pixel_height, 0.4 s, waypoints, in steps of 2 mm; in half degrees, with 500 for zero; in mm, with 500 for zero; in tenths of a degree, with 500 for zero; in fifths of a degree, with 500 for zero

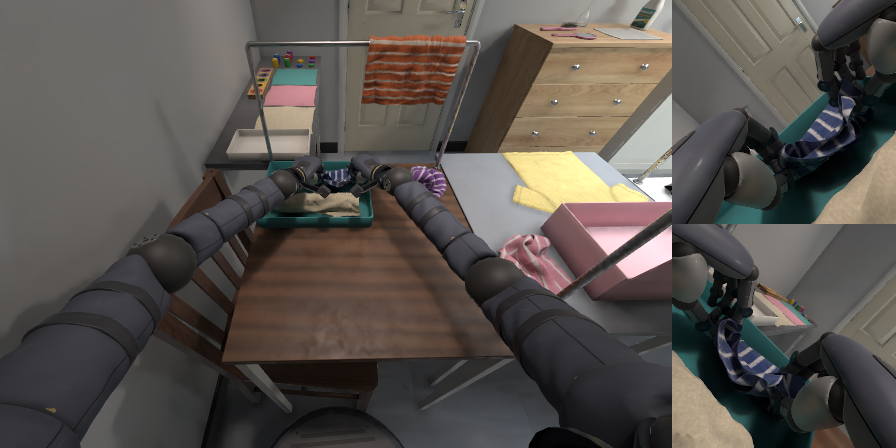R 55 525 669, -23 86 45, -39 -51 77, 0, tips 16 42 123, 21 57 125, 4 57 125, -12 52 122, -28 54 110. L -55 527 668, 17 86 48, -29 51 -81, 0, tips 16 -42 122, 21 -57 125, 4 -56 124, -12 -53 121, -27 -55 109. Base. Head -4 48. Camera 1347, 0 74 67, 100 0 0

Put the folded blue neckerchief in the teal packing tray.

R352181407498500499499t500507497i500493498m500497499r500501500l500500500 L318181407497500501500t500493497i500507497m500502499r500500500l500500500 B500500500
